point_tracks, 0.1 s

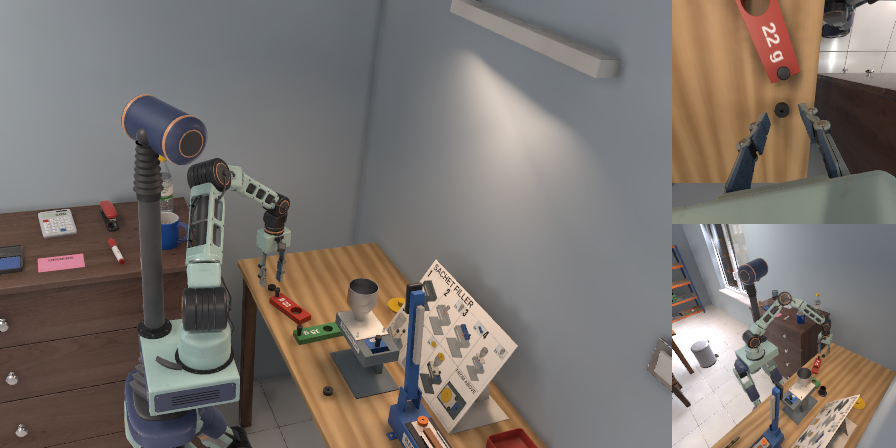R -215 178 2271, -10 87 49, -80 23 -56, 52. Base. Camera 2099, 9 -87 -48
0: (272.2, 245.9, 2.212)
1: (279.5, 273.6, 2.291)
2: (261.1, 279.5, 2.250)
base: (0.000, 0.000, 0.000)

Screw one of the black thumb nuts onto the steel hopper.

0: (272.8, 250.2, 2.221)
1: (279.2, 278.0, 2.298)
2: (262.6, 283.4, 2.262)
